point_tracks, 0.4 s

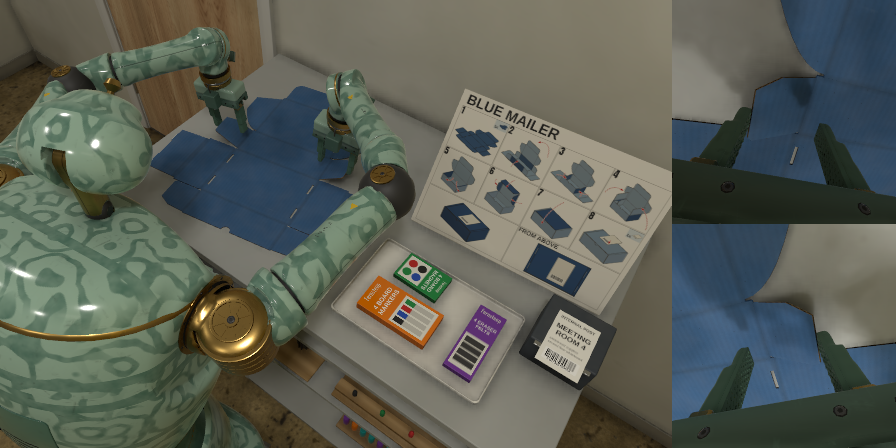R 0 -142 1203, -11 57 82, 89 42 -18, 63. L -257 -244 1276, 7 63 77, 90 30 -33, 63. Base. Camera 1701, 2 -61 -80
0: (341.0, 123.0, 1.105)
1: (318.9, 153.6, 1.210)
2: (351.2, 168.2, 1.195)
10: (217.1, 80.7, 1.183)
11: (243.7, 126.4, 1.262)
12: (215.2, 118.4, 1.289)
base: (0.000, 0.000, 0.000)

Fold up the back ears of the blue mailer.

0: (336.4, 115.2, 1.094)
1: (304.0, 137.8, 1.193)
2: (333.5, 157.3, 1.196)
10: (220.7, 76.2, 1.166)
11: (256.2, 120.8, 1.224)
12: (230.7, 120.0, 1.266)
